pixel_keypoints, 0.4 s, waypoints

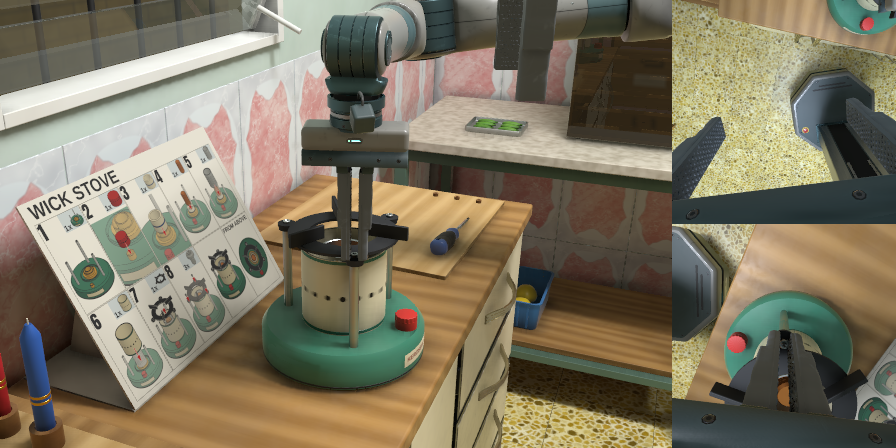R 24 32 985, 0 93 38, -100 -3 8, 10. L 170 -143 708, 0 92 38, 6 -38 92, 128. Base. Camera 1455, 0 -92 -38

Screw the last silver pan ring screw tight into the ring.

R518406501521543491514532511 L692104500668249500694296500 B500500500
